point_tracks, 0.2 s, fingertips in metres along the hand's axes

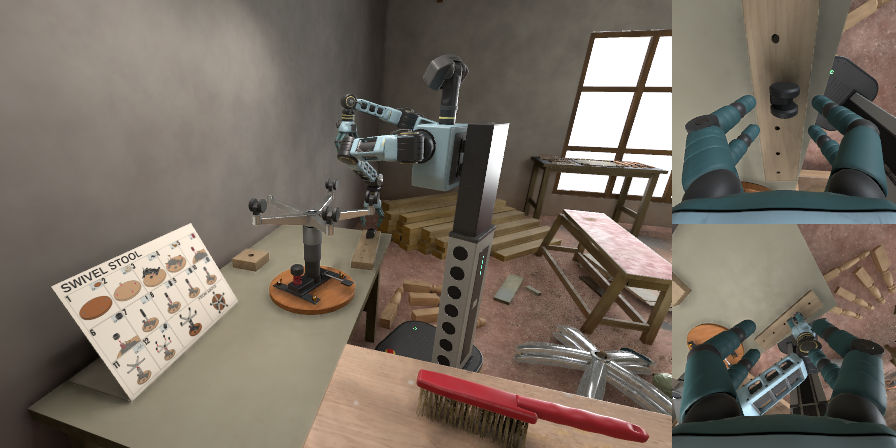R 54 -359 1603, -2 94 33, 80 -18 57, 58, tips 19 -37 131, 19 37 131, -19 37 131, -19 -36 131. L 178 -5 1663, -2 94 33, 98 9 -18, 57, tips 19 36 131, 19 -37 131, -19 -37 131, -19 37 131. Base. Camera 670, 2 -94 -34
0: (347.0, 123.2, 1.563)
1: (339.8, 149.4, 1.581)
2: (352.4, 148.6, 1.625)
3 thumb: (0.019, -0.037, 0.131)
4 index: (0.019, 0.037, 0.131)
5 middle: (-0.019, 0.037, 0.131)
6 ring: (-0.019, -0.036, 0.131)
10: (371.6, 198.9, 1.623)
11: (377.9, 222.7, 1.656)
12: (362.7, 221.4, 1.670)
13 thumb: (0.019, 0.036, 0.131)
14 index: (0.019, -0.037, 0.131)
15 middle: (-0.019, -0.037, 0.131)
16 ring: (-0.019, 0.037, 0.131)
base: (0.000, 0.000, 0.000)

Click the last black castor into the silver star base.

0: (347.0, 123.2, 1.563)
1: (339.9, 149.4, 1.581)
2: (352.4, 148.6, 1.625)
5 middle: (-0.019, 0.038, 0.131)
6 ring: (-0.019, -0.037, 0.131)
10: (371.4, 201.3, 1.626)
11: (377.7, 224.9, 1.659)
12: (362.4, 223.6, 1.673)
15 middle: (-0.019, -0.036, 0.131)
